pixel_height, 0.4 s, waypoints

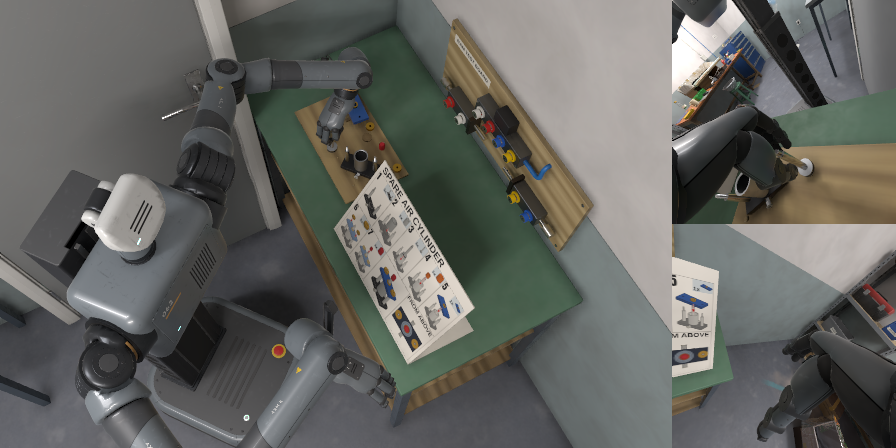R 3 1449 291, 0 100 0, 91 0 -41, 96, tips 17 -13 122, 29 106 124, 6 107 125, -18 107 121. L -76 1650 1011, 1 100 0, 51 -1 86, 24, tips 17 -27 124, 25 -68 124, 6 -68 124, -13 -40 67. Camera 1745, -3 91 40, 100 4 0

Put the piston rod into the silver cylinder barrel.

R362376296 L330131094500500500484t500491500i500507500m500509500r500500499
